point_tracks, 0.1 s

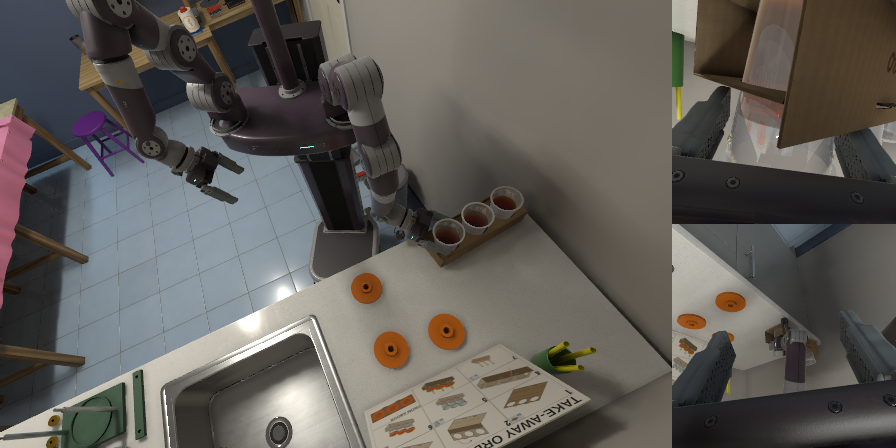R -285 -112 889, 68 37 63, 2 -87 49, 94. L 351 42 975, 92 39 -5, 38 -84 39, 90. Base. Camera 998, -18 -49 -85
0: (193.2, 162.6, 0.813)
1: (230.4, 200.3, 0.861)
2: (237.6, 167.6, 0.917)
10: (412.0, 221.5, 0.982)
11: (452.2, 221.6, 0.997)
12: (443.9, 252.0, 0.953)
base: (0.000, 0.000, 0.000)

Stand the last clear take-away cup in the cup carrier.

0: (193.3, 162.5, 0.813)
1: (230.5, 200.3, 0.861)
2: (237.7, 167.5, 0.917)
10: (409.8, 219.9, 0.981)
11: (450.0, 220.1, 0.996)
12: (441.5, 250.5, 0.952)
